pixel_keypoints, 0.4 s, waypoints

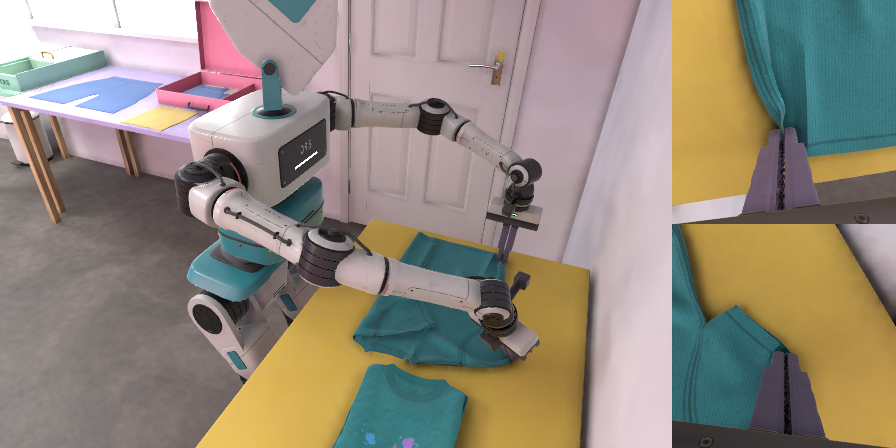R 377 275 1030, 41 55 73, 57 47 -67, 2. L 457 90 1323, -2 83 55, -90 -26 35, 3. Base. Camera 811, -1 -84 -54

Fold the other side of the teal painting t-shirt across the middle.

R666653499670683496677689501 L673492500661545499666547502 B500500500
